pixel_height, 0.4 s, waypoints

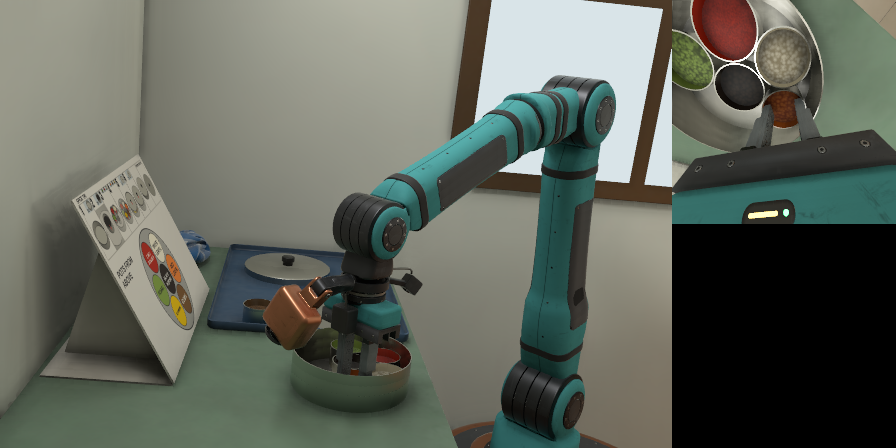R 72 467 1004, 0 100 0, 71 0 -71, 31. Camera 511, 2 24 97, 100 -10 0

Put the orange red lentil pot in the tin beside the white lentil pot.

R353375044500500500482
